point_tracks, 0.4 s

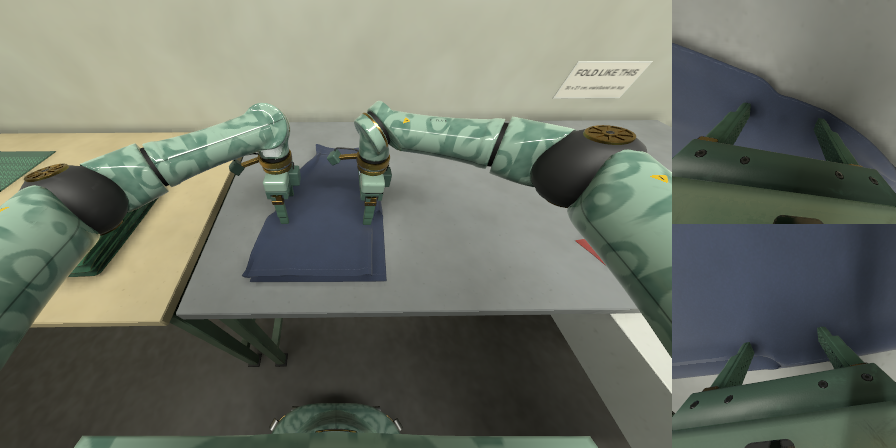R 77 -47 583, -1 64 77, 1 -77 64, 90. L -128 -49 586, 0 64 77, 0 -77 64, 90. Base. Head 0 50. Camera 1276, 0 -64 -77
0: (370.6, 166.6, 0.490)
1: (366.4, 221.1, 0.548)
2: (363.2, 190.6, 0.618)
10: (276.7, 165.6, 0.494)
11: (288.8, 190.0, 0.621)
12: (283.0, 220.0, 0.550)
base: (0.000, 0.000, 0.000)
head: (0.000, 0.878)

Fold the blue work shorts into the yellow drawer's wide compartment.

0: (370.0, 169.9, 0.497)
1: (366.0, 223.3, 0.555)
2: (362.8, 192.9, 0.625)
10: (277.4, 168.8, 0.500)
11: (289.2, 192.4, 0.627)
12: (283.5, 222.3, 0.556)
